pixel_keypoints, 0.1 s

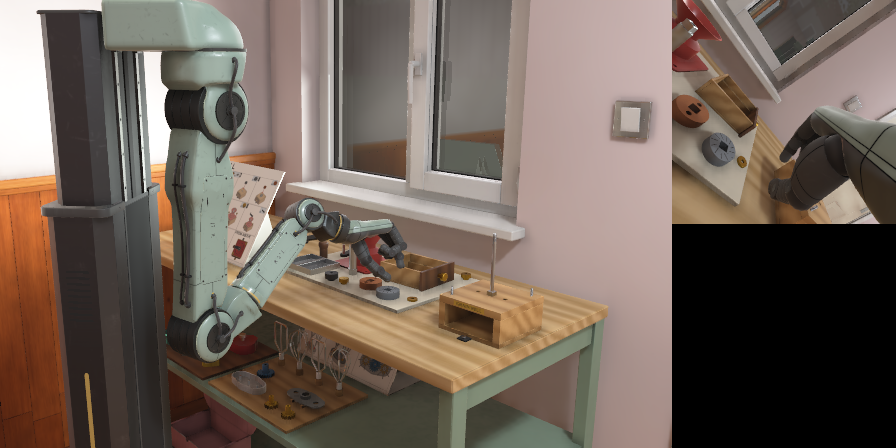R 131 103 1584, 54 81 21, 68 -57 47, 16, tips 19 32 149, 20 80 150, 8 53 90, -14 49 80. Base. Camera 573, 0 -97 -23

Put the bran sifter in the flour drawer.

R517502517540570518550553523t500500500i499500500m500500499r500500500
